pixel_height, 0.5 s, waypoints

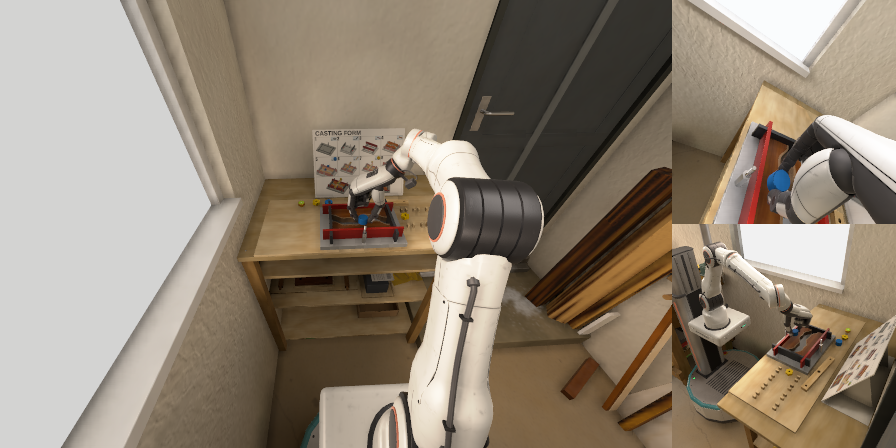R 97 504 621, 0 100 -1, -98 0 21, 15, tips 22 41 176, 22 90 178, 9 63 89, -14 60 80, -31 59 72. Camera 601, 0 65 76, 100 0 0

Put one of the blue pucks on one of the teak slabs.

R361221072500500499486t500504499i500496499m500500500r500500500l501500500
